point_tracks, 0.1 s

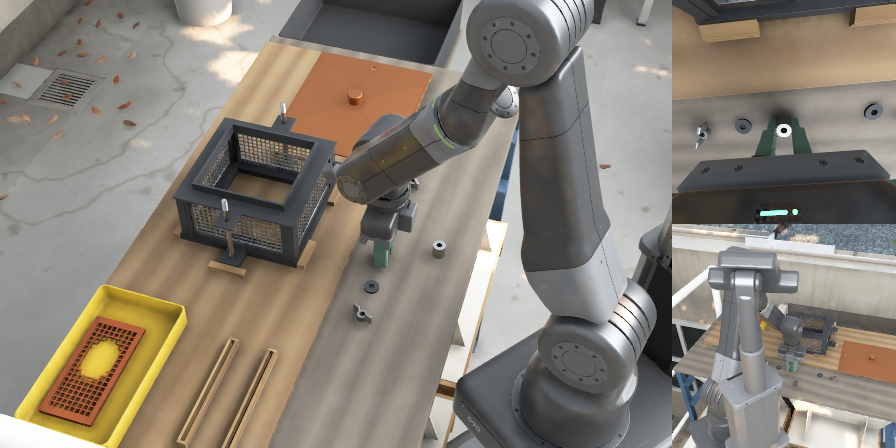R 75 46 1361, 1 68 73, 32 -70 64, 19. Camera 1894, -1 -68 -73
0: (385.3, 198.8, 1.273)
1: (379.1, 260.9, 1.349)
2: (386.1, 243.3, 1.373)

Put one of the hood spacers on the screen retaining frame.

0: (385.0, 193.9, 1.265)
1: (380.6, 252.3, 1.347)
2: (384.2, 243.2, 1.360)
